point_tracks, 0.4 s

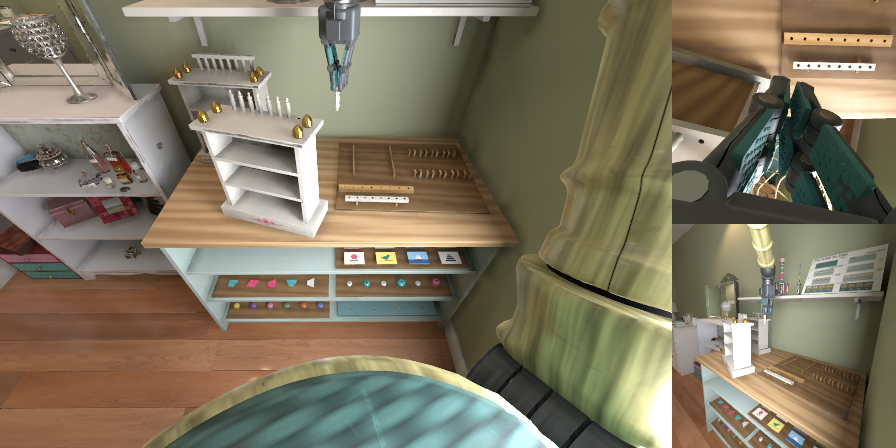R 8 -355 669, 0 69 73, 95 22 -21, 5. Base. Camera 615, 0 -69 -73
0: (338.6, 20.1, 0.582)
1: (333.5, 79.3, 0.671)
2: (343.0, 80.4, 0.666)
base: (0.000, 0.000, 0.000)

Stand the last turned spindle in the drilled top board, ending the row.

0: (298.9, 11.9, 0.539)
1: (299.9, 76.4, 0.628)
2: (307.9, 77.3, 0.624)
